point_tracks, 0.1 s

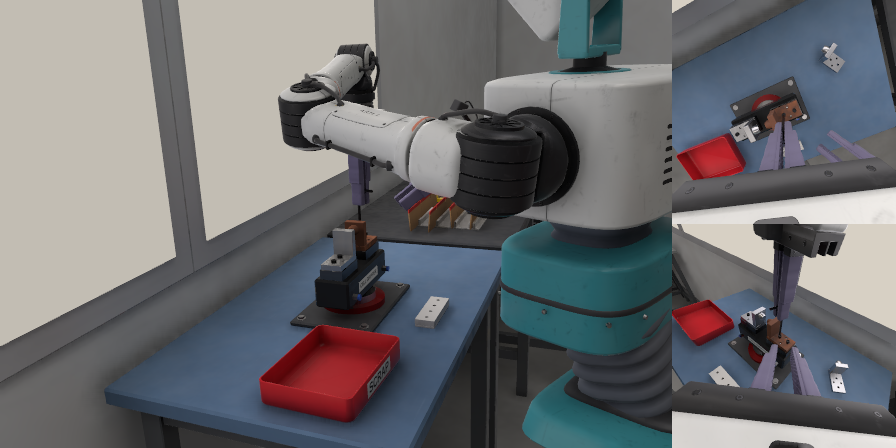R 138 -47 1254, -77 64 2, -19 -26 95, 24. L 48 -51 1218, 5 96 27, 63 -24 74, 4. Base. Camera 1355, -6 -96 -27
0: (449.7, 161.5, 1.252)
1: (406.8, 202.1, 1.233)
2: (400.3, 197.2, 1.275)
10: (357.0, 135.6, 1.185)
11: (363.4, 195.7, 1.227)
12: (356.0, 198.3, 1.209)
base: (0.000, 0.000, 0.000)

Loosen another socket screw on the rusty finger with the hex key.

0: (449.8, 161.5, 1.252)
1: (406.8, 202.1, 1.233)
2: (400.4, 197.2, 1.275)
10: (356.1, 135.7, 1.184)
11: (363.6, 196.4, 1.221)
12: (354.0, 197.8, 1.214)
